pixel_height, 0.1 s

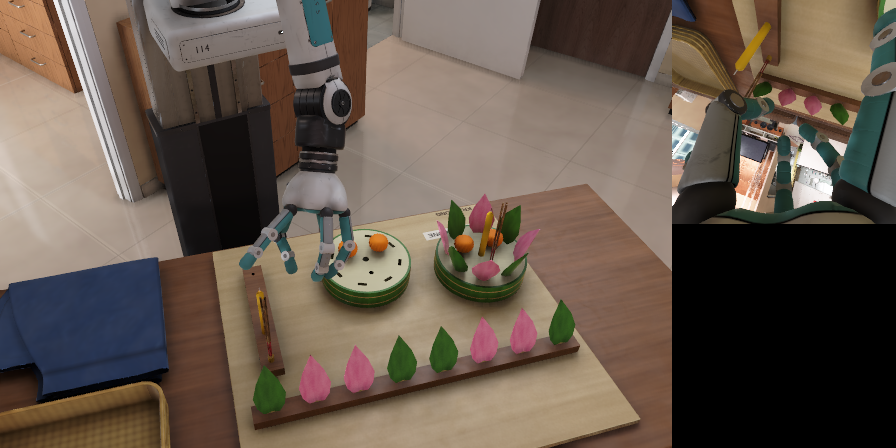R -44 635 610, -9 80 -60, 87 -24 -44, 42, tips 0 -32 146, 112 -36 129, 16 22 147, -16 22 147, -112 -36 130. Base. Camera 818, 0 67 75, 100 1 0

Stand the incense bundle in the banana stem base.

R299275182499489505498t500501499i500500501m499500500r501499500l499500499 B500500500
